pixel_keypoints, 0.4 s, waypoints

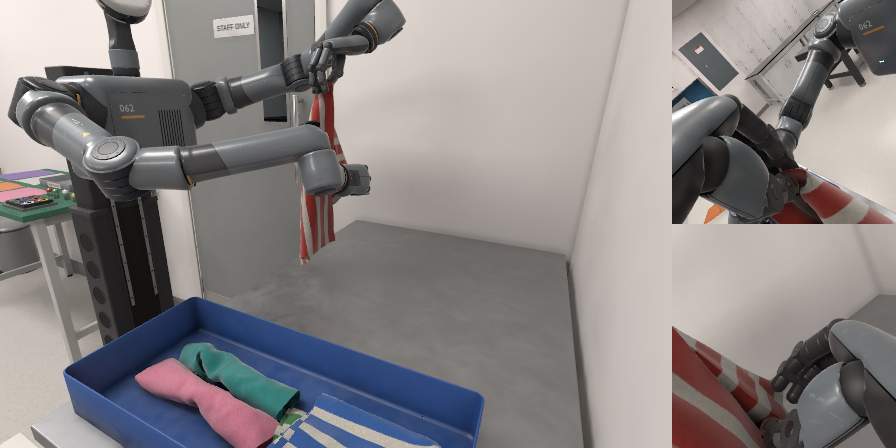R 17 -106 898, -27 7 96, 96 -10 28, 24, tips 17 26 123, 25 67 124, 6 67 124, -14 67 121. L -33 -303 825, -29 95 14, 80 16 58, 0, tips 16 -42 122, 24 -56 124, 6 -58 124, -13 -52 121. Base. Camera 1260, 0 -95 -32

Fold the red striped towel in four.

R522418501498434501512433499t501510498i500494499m500497500r500495500 L500216500489301502480294497t503485494i499510496m500505498r500500500 B500500500
